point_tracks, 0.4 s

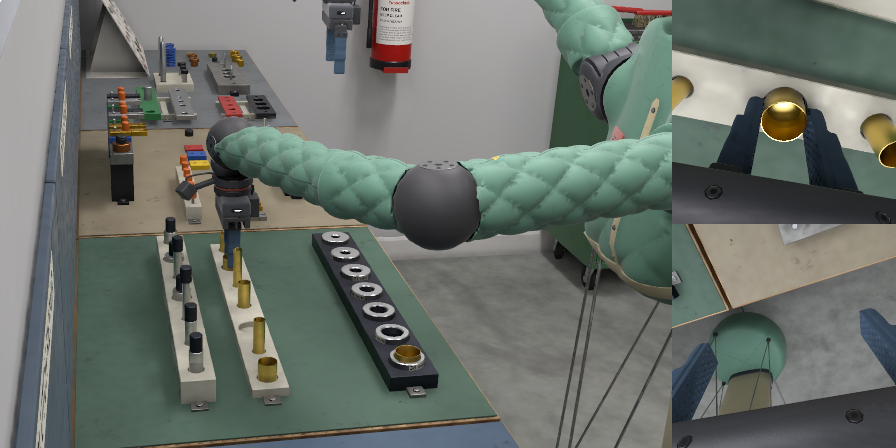R -2 -330 2055, -4 93 36, -14 -36 92, 110. L -183 57 1779, -5 93 36, -22 -36 91, 32. Base. Camera 737, 5 -93 -36
0: (336.7, 0.4, 2.012)
1: (338.6, 67.3, 1.995)
2: (329.8, 53.7, 2.115)
10: (231.5, 190.9, 1.736)
11: (229.1, 249.7, 1.803)
12: (232.9, 261.2, 1.756)
base: (0.000, 0.000, 0.000)

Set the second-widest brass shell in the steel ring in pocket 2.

0: (336.7, 0.5, 2.013)
1: (338.6, 67.4, 1.996)
2: (329.8, 53.7, 2.116)
10: (245.9, 170.3, 1.696)
11: (243.1, 231.8, 1.760)
12: (246.9, 241.8, 1.719)
